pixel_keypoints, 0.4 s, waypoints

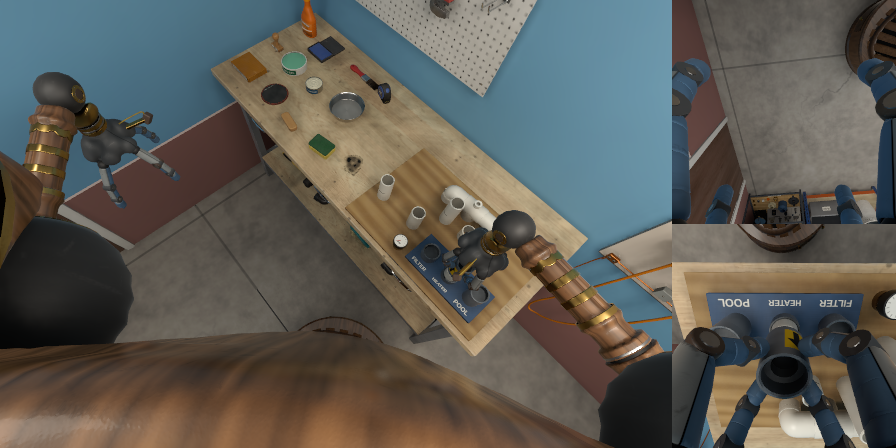R 380 120 946, 0 39 92, 9 -92 39, 52, tips 0 -35 178, 35 -1 179, 1 37 178, -36 0 179. L -564 -156 917, 0 39 92, 98 19 -8, 195, tips 0 110 179, 110 0 179, 0 -110 179, -110 0 179. Base. Camera 1092, 0 -39 -92

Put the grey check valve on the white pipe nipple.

R643542508627574510626547504t500510496i483502493m500483493r519502492 L276378500338427500268408500 B500500500
